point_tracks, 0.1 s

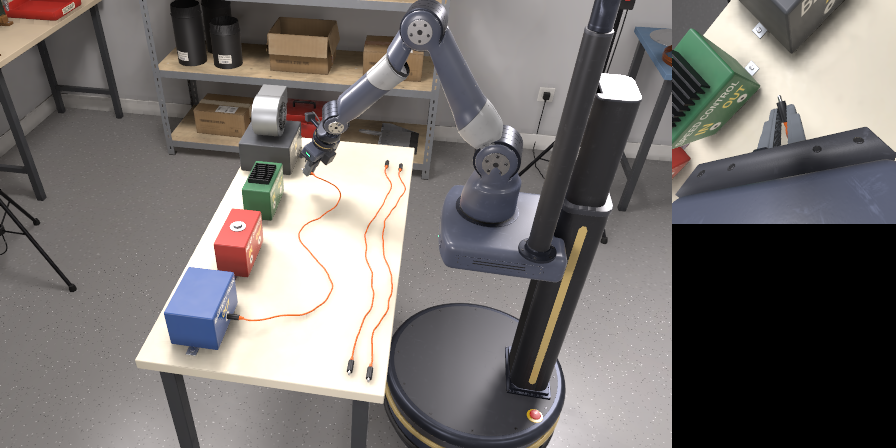R -77 -157 1728, -34 55 76, 62 -48 62, 11. Camera 1824, 1 -79 -62
0: (321.9, 142.1, 1.636)
1: (304.9, 171.3, 1.718)
2: (311.8, 166.7, 1.737)

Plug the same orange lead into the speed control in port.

0: (319.3, 145.9, 1.623)
1: (302.4, 175.9, 1.702)
2: (306.0, 172.5, 1.716)
